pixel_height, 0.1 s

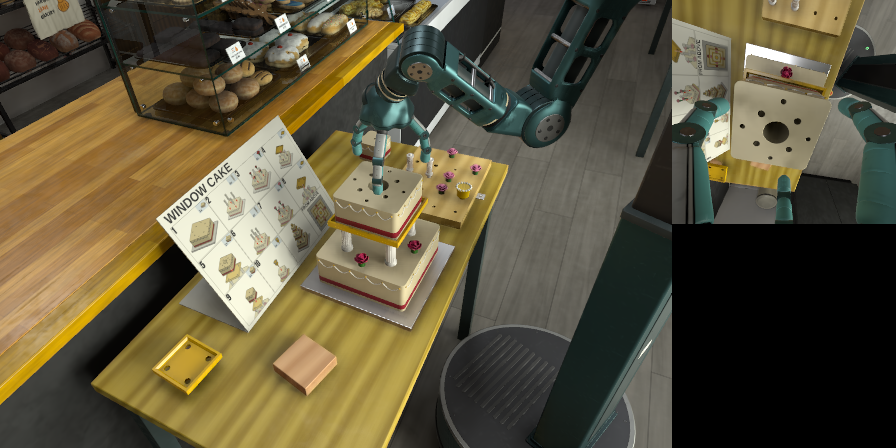R 59 527 785, -1 100 0, 69 1 -72, 138, tips 0 -77 152, 67 39 152, -68 39 152. Base. Camera 782, -5 65 76, 100 7 0

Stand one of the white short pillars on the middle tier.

R390151262500504500485t500501500i489494500m511494500 B500500500
